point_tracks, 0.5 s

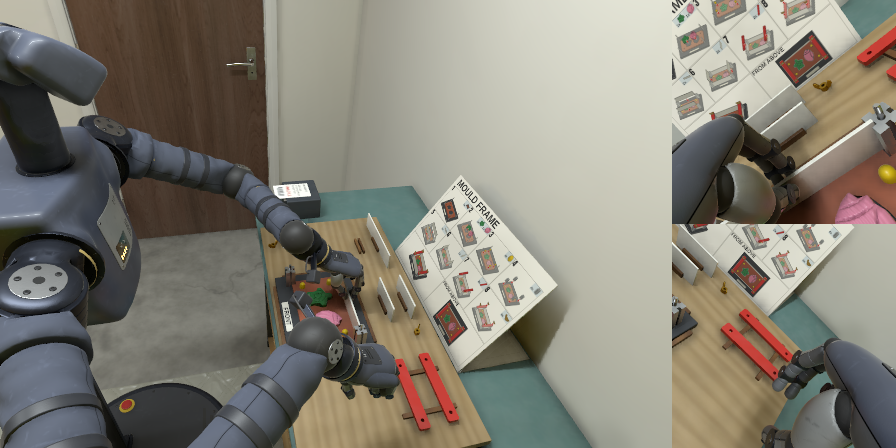R 48 280 725, -7 78 62, 90 -22 37, 33, tips 15 23 125, 24 71 126, 6 71 126, -10 41 66, -22 39 59. L 30 173 1029, 5 78 62, -98 16 -13, 0, tips 15 -40 123, 23 -53 125, 6 -52 125, -10 -43 56, -19 -37 57. Base. Camera 847, 7 -78 -62
0: (371.3, 343.8, 0.650)
1: (349.1, 391.5, 0.715)
2: (376.4, 380.4, 0.734)
3: (0.015, 0.023, 0.125)
4: (0.024, 0.071, 0.126)
5: (0.006, 0.071, 0.126)
6: (-0.010, 0.041, 0.066)
7: (-0.022, 0.039, 0.059)
10: (345.7, 258.1, 0.955)
11: (343.2, 294.6, 1.028)
12: (351.2, 293.2, 1.031)
13: (0.015, -0.040, 0.123)
14: (0.023, -0.053, 0.125)
15: (0.006, -0.052, 0.125)
16: (-0.010, -0.043, 0.056)
17: (-0.019, -0.037, 0.057)
base: (0.000, 0.000, 0.000)

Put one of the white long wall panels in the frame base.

0: (371.2, 343.8, 0.650)
1: (349.0, 391.5, 0.715)
2: (376.4, 380.4, 0.734)
4: (0.023, 0.072, 0.126)
6: (-0.010, 0.041, 0.065)
7: (-0.021, 0.039, 0.059)
10: (345.3, 260.0, 0.957)
11: (342.9, 296.3, 1.030)
12: (350.8, 294.8, 1.033)
13: (0.016, -0.050, 0.120)
14: (0.022, -0.047, 0.123)
15: (0.006, -0.047, 0.123)
16: (-0.010, -0.042, 0.056)
17: (-0.019, -0.036, 0.058)
